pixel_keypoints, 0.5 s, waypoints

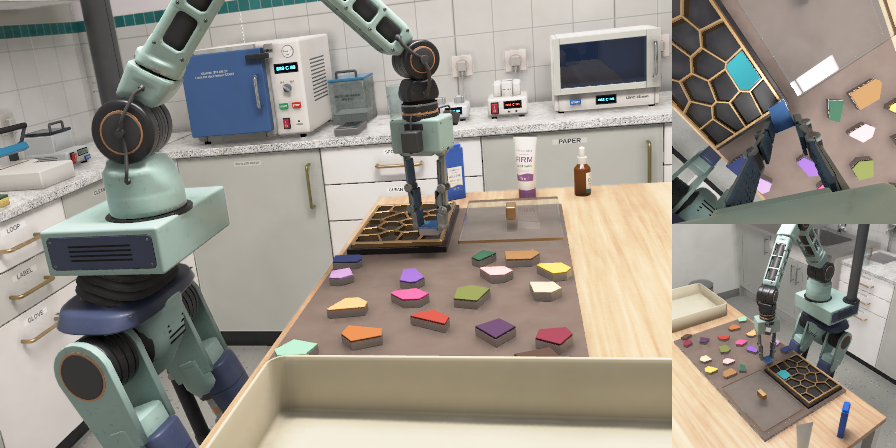R 170 -13 1289, 12 96 27, 83 5 -55, 35. Base. Camera 447, -12 -95 -27

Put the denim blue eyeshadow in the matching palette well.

R585392532579486527604485535 B500500500
